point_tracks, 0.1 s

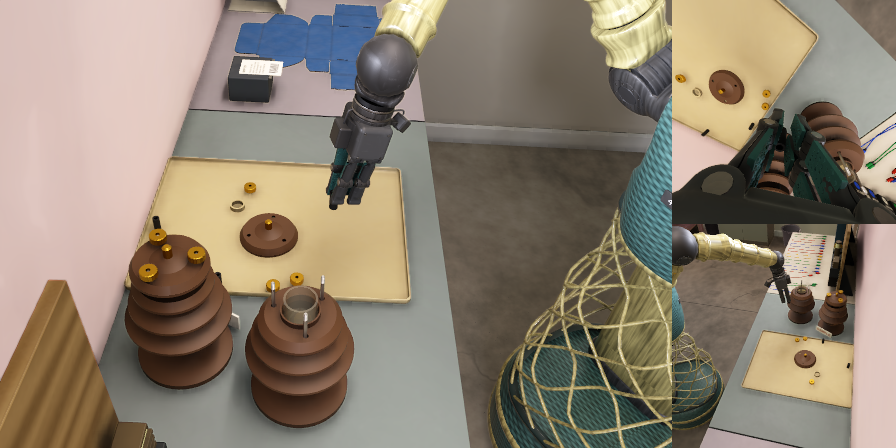R 15 -56 1043, -25 74 63, 28 67 -68, 13. Base. Camera 1765, 5 -72 -69
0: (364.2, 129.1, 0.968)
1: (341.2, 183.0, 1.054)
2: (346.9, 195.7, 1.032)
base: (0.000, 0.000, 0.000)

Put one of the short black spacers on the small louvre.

0: (360.6, 141.3, 0.925)
1: (336.4, 199.2, 1.006)
2: (343.7, 210.6, 0.987)
